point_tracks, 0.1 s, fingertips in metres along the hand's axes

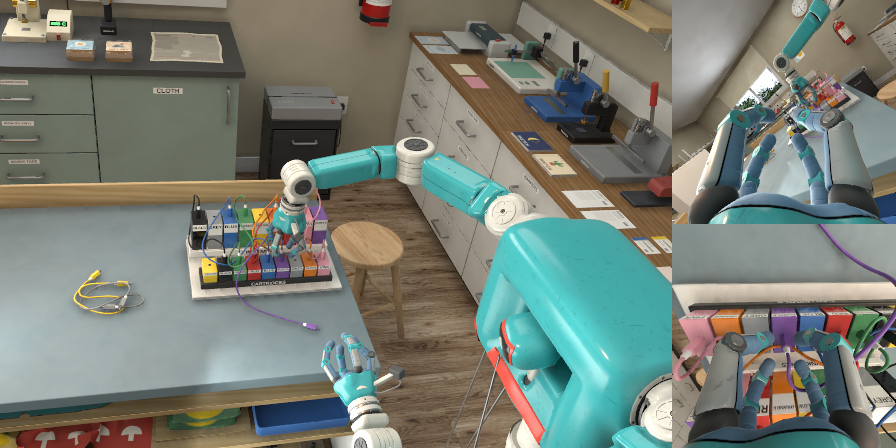R -131 63 1691, -20 79 58, -84 -45 32, 36, tips 0 -24 123, 23 0 123, 0 26 123, -24 0 123. L 14 237 1326, -28 -76 59, 94 -9 33, 31, tips 0 22 124, 22 0 123, 0 -22 123, -22 0 123. Base. Camera 1123, 12 -82 -56
0: (290.6, 209.8, 1.621)
1: (292.0, 253.1, 1.682)
2: (273.8, 242.8, 1.700)
3 thumb: (0.000, -0.024, 0.123)
4 index: (0.023, 0.000, 0.123)
5 middle: (0.000, 0.026, 0.123)
6 ring: (-0.024, 0.000, 0.123)
10: (360.4, 399.1, 1.255)
11: (354.3, 341.6, 1.334)
12: (330.1, 345.4, 1.317)
13 thumb: (0.000, 0.022, 0.124)
14 index: (0.022, 0.000, 0.123)
15 middle: (0.000, -0.022, 0.123)
16 ring: (-0.022, 0.000, 0.123)
base: (0.000, 0.000, 0.000)

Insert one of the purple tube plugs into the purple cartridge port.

0: (291.5, 196.7, 1.596)
1: (294.7, 241.1, 1.658)
2: (273.8, 229.4, 1.678)
3 thumb: (0.000, -0.025, 0.123)
4 index: (0.026, 0.000, 0.123)
5 middle: (0.000, 0.032, 0.123)
6 ring: (-0.026, 0.000, 0.123)
10: (360.5, 399.1, 1.255)
11: (354.4, 341.7, 1.334)
12: (330.1, 345.4, 1.317)
13 thumb: (0.000, 0.022, 0.123)
14 index: (0.021, 0.000, 0.123)
base: (0.000, 0.000, -0.001)
